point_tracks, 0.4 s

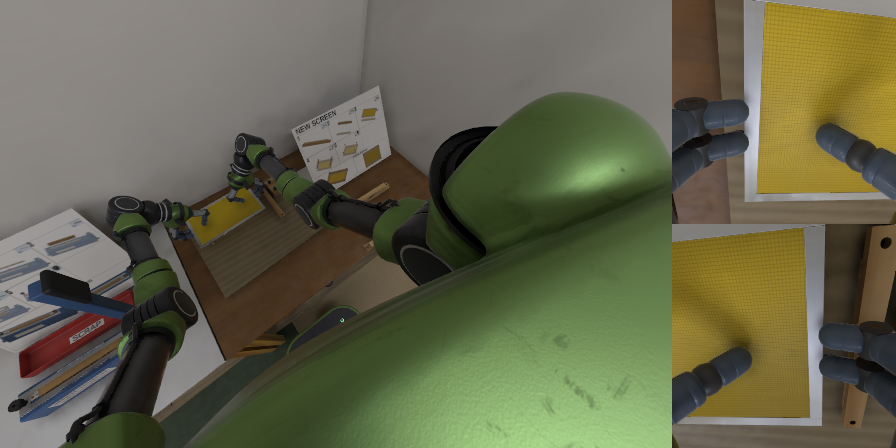R -347 -103 901, -6 51 86, 77 -53 37, 42, tips 0 -29 130, 12 30 131, -12 30 131. L -513 20 837, 7 41 91, 76 -61 22, 41, tips 0 29 129, 12 -30 131, -12 -30 131. Base. Head -37 62. Camera 1611, 0 -46 -89
0: (239.7, 177.0, 0.798)
1: (241.8, 201.2, 0.890)
2: (255.7, 193.7, 0.912)
3: (0.000, -0.029, 0.130)
4: (0.012, 0.030, 0.131)
5: (-0.012, 0.030, 0.131)
10: (174.6, 213.8, 0.728)
11: (205.1, 223.3, 0.844)
12: (190.3, 233.4, 0.830)
13: (0.000, 0.029, 0.129)
14: (0.012, -0.030, 0.131)
15: (-0.012, -0.030, 0.131)
base: (0.000, 0.000, 0.000)
head: (-0.644, 1.082)

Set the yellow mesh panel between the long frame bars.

0: (233.9, 169.0, 0.757)
1: (238.4, 194.3, 0.851)
2: (249.6, 188.5, 0.869)
4: (0.012, 0.019, 0.126)
5: (-0.012, 0.019, 0.128)
10: (166.4, 206.0, 0.689)
11: (197.8, 218.3, 0.803)
12: (186.2, 226.2, 0.793)
14: (0.012, -0.020, 0.128)
15: (-0.012, -0.019, 0.128)
